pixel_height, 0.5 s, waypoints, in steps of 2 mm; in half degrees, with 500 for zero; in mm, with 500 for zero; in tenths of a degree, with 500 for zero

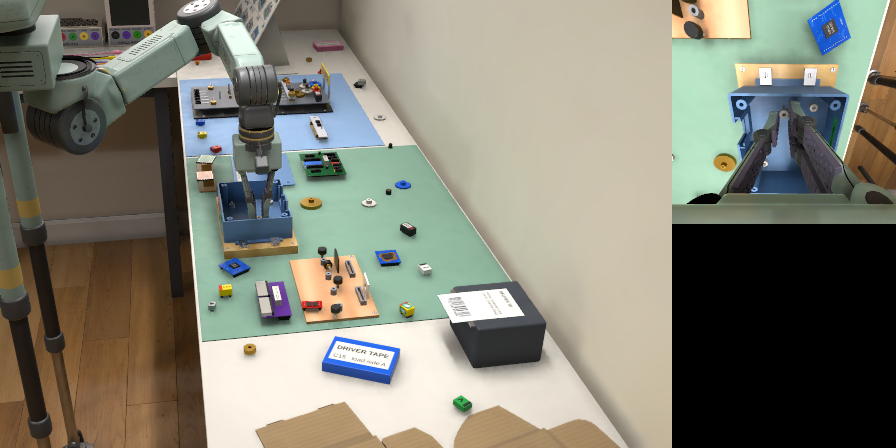R -130 733 1393, 0 100 0, -98 0 -19, 11. Base. Camera 1578, 1 48 88, 100 -2 0

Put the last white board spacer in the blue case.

R258213419500500500497 B500500500
